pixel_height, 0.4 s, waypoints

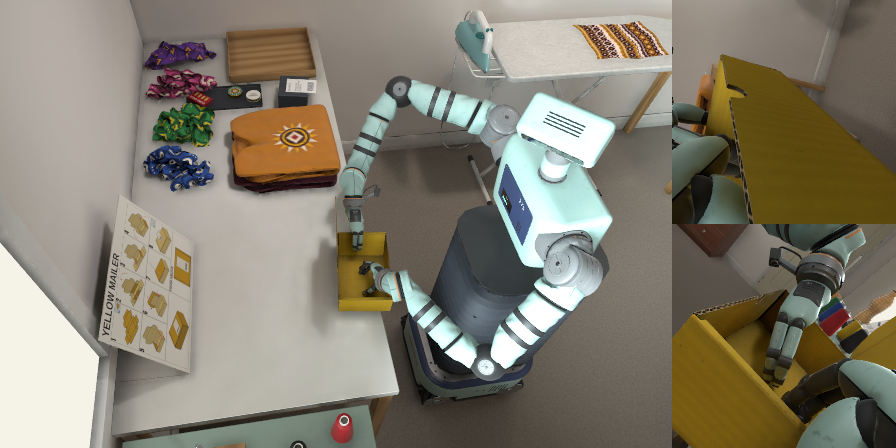R 118 1330 900, 1 98 -20, 3 -20 -98, 34, tips 12 16 105, 18 63 105, 3 63 105. L 142 1354 772, -46 89 0, 7 4 -100, 55, tips 9 -5 104, 15 -73 105, 3 -73 105. Base. Camera 1368, 3 81 59, 100 -4 0

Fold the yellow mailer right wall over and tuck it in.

R354246017519501501497t501500500i499498500m500498500 L363283004500501498498t504499501i503500500m500500500 B500500500
